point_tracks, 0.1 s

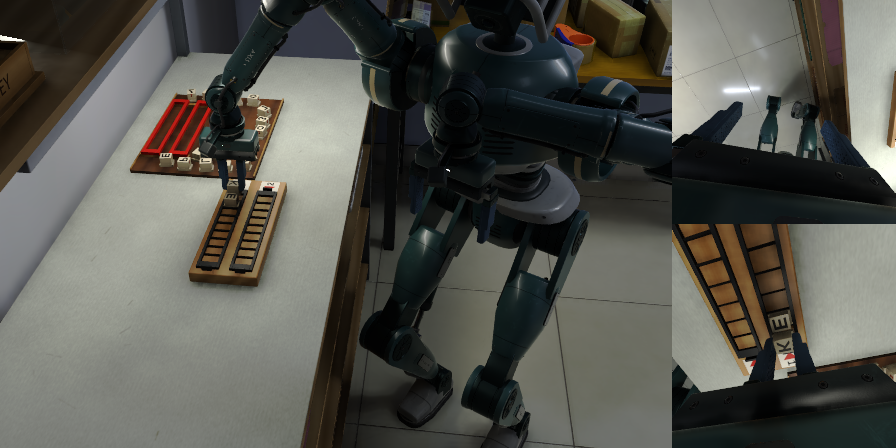R -213 -85 1575, 1 79 61, -99 -8 11, 24. L 175 -7 1171, 1 79 62, -79 -38 49, 110. Base. Camera 1790, -1 -79 -62
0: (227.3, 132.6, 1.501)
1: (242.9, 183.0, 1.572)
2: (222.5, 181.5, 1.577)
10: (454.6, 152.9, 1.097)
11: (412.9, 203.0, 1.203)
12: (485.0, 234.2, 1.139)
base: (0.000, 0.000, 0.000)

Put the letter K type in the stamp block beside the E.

0: (227.5, 137.4, 1.507)
1: (240.1, 187.2, 1.579)
2: (225.4, 186.0, 1.583)
10: (454.5, 153.0, 1.097)
11: (412.8, 203.0, 1.203)
12: (484.9, 234.3, 1.139)
